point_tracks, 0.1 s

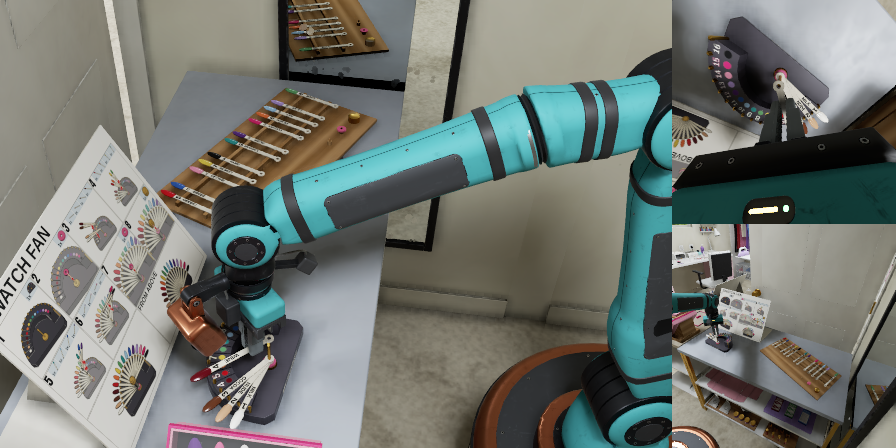R -121 172 1135, -3 75 66, 60 54 -59, 8. Camera 1729, 3 -75 -66
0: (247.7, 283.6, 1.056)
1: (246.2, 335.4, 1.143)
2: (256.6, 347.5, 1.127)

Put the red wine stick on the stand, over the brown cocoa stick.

0: (247.5, 284.6, 1.056)
1: (247.4, 338.0, 1.142)
2: (254.8, 346.7, 1.130)
